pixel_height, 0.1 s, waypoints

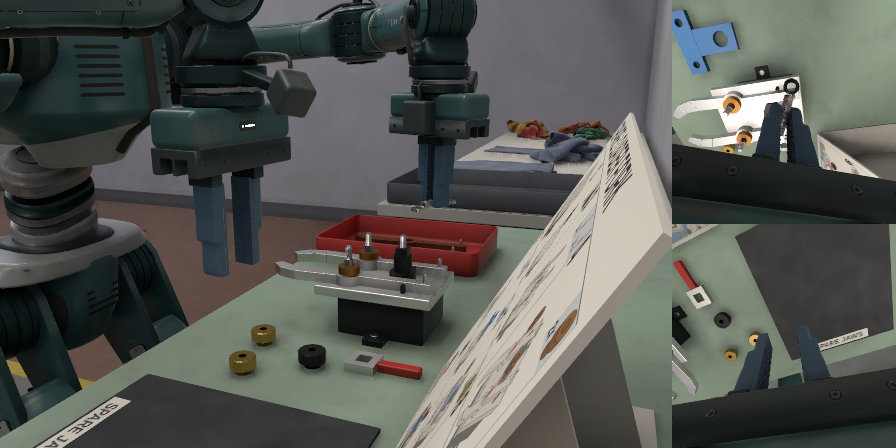R -88 142 481, 0 100 1, -54 0 -84, 27. L 116 142 714, -1 100 0, 68 1 -73, 8. Base. Camera 294, 0 24 97, 100 2 0

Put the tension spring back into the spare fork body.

R231253152500500500500 L431223128500464500492 B499499500
